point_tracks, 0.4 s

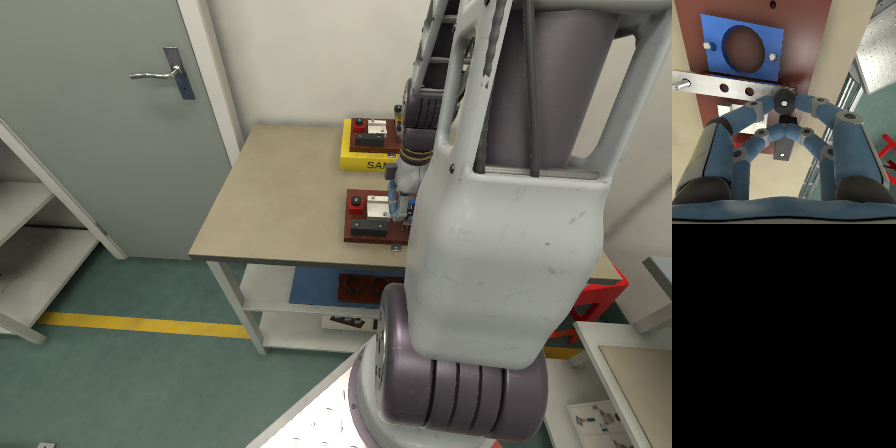R 150 -27 654, 0 67 74, 11 74 -66, 21, tips 18 -17 146, 18 19 146, -18 7 142, -18 -7 142. Base. Camera 543, 0 -67 -74
0: (411.2, 168.4, 0.564)
1: (398.7, 204.9, 0.667)
2: (403.4, 217.7, 0.640)
3: (0.018, -0.017, 0.146)
4: (0.018, 0.019, 0.146)
5: (-0.018, 0.007, 0.142)
6: (-0.018, -0.007, 0.142)
base: (0.000, 0.000, 0.000)

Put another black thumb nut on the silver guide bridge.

0: (411.3, 168.5, 0.564)
1: (398.2, 204.7, 0.667)
2: (404.0, 218.1, 0.639)
3: (0.018, -0.018, 0.146)
4: (0.018, 0.020, 0.146)
5: (-0.018, 0.008, 0.142)
6: (-0.018, -0.008, 0.142)
